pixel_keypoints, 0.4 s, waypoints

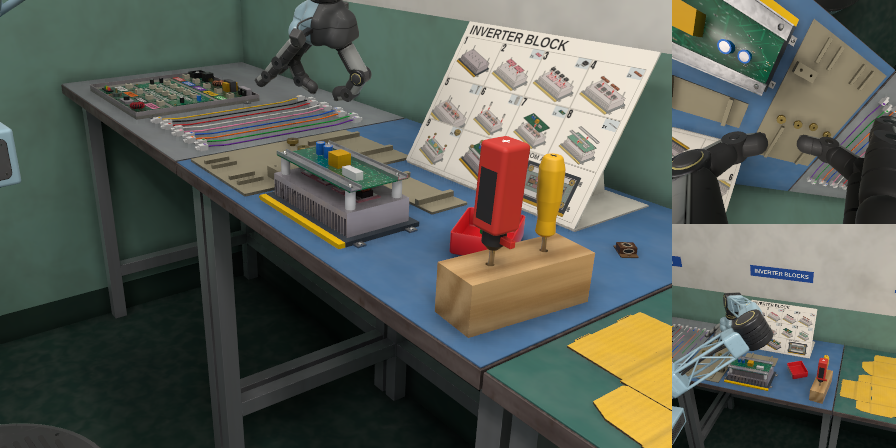R -21 -235 1308, -2 81 59, -84 -33 42, 34, tips 0 -32 156, 30 119 162, 0 26 160, -30 122 160. Base. Camera 457, 0 -92 -40

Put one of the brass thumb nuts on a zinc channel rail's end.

R495241554506337548484335535t500507500i500504497m500494498r500501499 B500500500
